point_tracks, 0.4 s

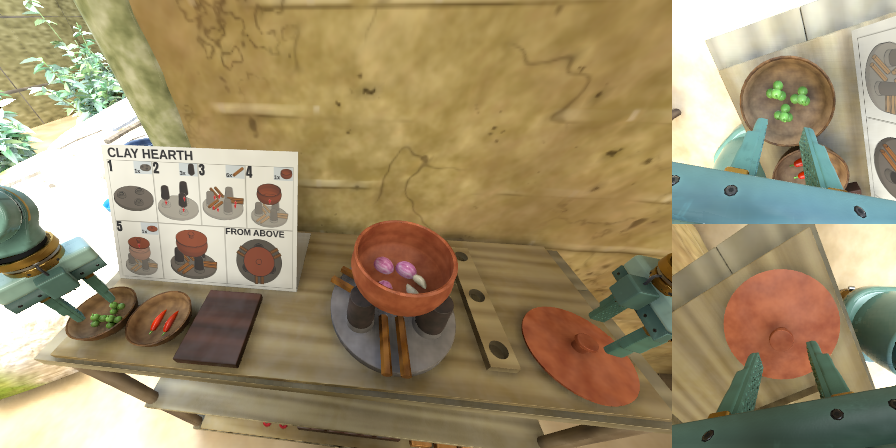R 436 171 377, -1 74 67, -34 63 -70, 48. L -444 147 430, 0 76 65, 58 -53 62, 36. Base. Head 5 41. Camera 1281, 0 -75 -66
0: (682.5, 288.3, 0.297)
1: (598.8, 311.5, 0.401)
2: (618.7, 351.7, 0.353)
10: (37.0, 260.7, 0.352)
11: (109.2, 292.7, 0.448)
12: (71.9, 315.5, 0.413)
base: (0.000, 0.000, 0.000)
head: (0.082, 0.720)

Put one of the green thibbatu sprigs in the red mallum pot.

0: (682.4, 288.3, 0.297)
1: (598.8, 311.5, 0.401)
2: (618.7, 351.7, 0.353)
10: (38.1, 262.2, 0.354)
11: (109.6, 293.8, 0.450)
12: (72.5, 316.6, 0.415)
